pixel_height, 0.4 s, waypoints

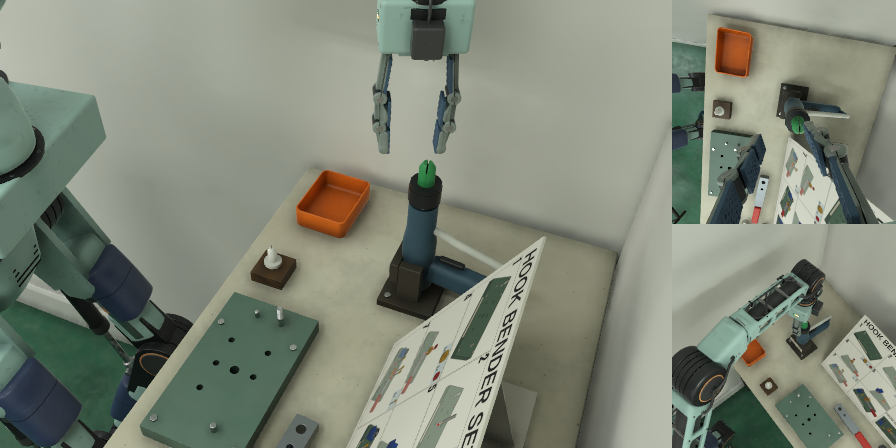R 89 516 699, -1 100 0, 100 1 1, 54. Base. Camera 791, 0 69 72, 100 0 0

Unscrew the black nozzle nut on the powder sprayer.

R425134275499597499506
